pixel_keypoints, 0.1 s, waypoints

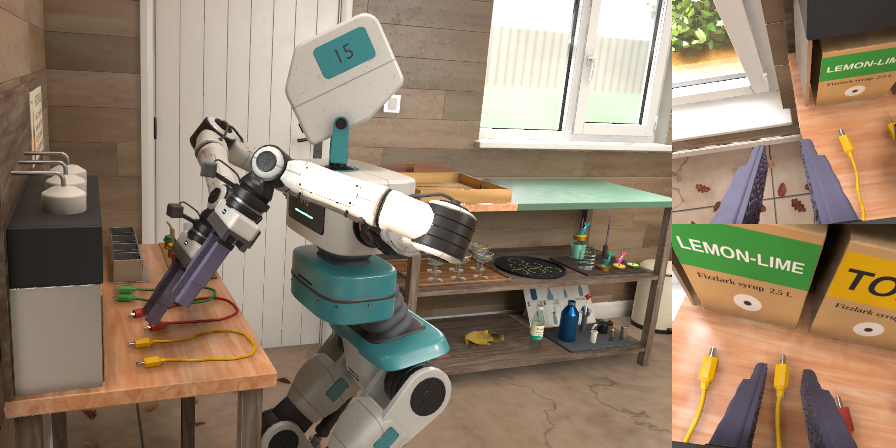R -358 174 1259, -56 83 -4, -42 -24 88, 34. L -253 116 1073, -57 82 -1, -35 -24 91, 34. Base. Camera 551, 6 -97 -23

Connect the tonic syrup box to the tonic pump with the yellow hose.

R347577503315661504310645503 L389515501346596499350610503 B500500500
